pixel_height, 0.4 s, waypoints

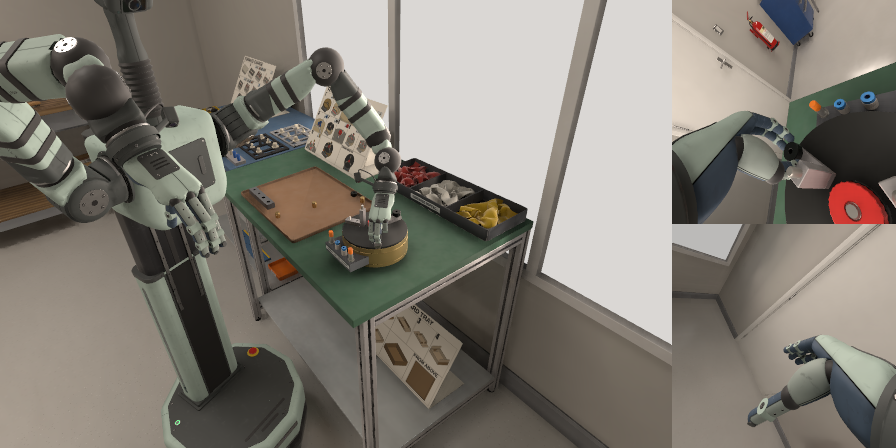R -215 304 475, 0 100 0, 81 0 -59, 81, tips 13 -10 103, 18 89 104, 3 89 105, -11 90 102. L 63 653 942, -1 100 0, 26 0 97, 23, tips 11 -21 104, 21 -57 105, 5 -56 105, -8 -36 47. Base. Camera 762, -4 54 84, 100 7 0

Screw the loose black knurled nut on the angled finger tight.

R192230458500500500500 L376234109501398500504t500502500i500499500m500497500r500501504 B500500500
